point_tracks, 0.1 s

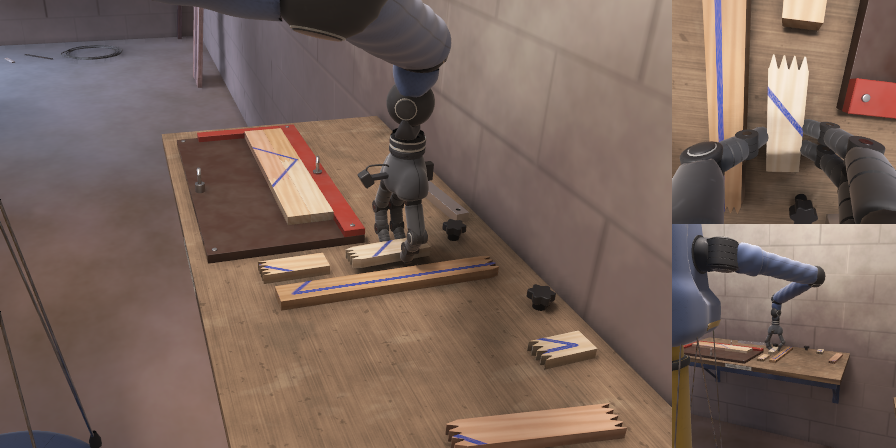R 114 36 1246, -2 87 49, -33 -47 82, 39, tips 0 -30 176, 15 31 177, -15 31 177. Base. Camera 1475, 2 -88 -48
0: (403.6, 182.3, 1.187)
1: (405.8, 251.3, 1.222)
2: (392.4, 235.2, 1.270)
3: (0.000, -0.030, 0.176)
4: (0.015, 0.031, 0.177)
5: (-0.015, 0.031, 0.177)
base: (0.000, 0.000, 0.000)

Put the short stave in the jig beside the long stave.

0: (400.2, 164.1, 1.177)
1: (400.7, 232.2, 1.217)
2: (390.7, 220.6, 1.253)
3: (0.000, -0.004, 0.167)
4: (0.015, 0.010, 0.171)
5: (-0.015, 0.009, 0.170)
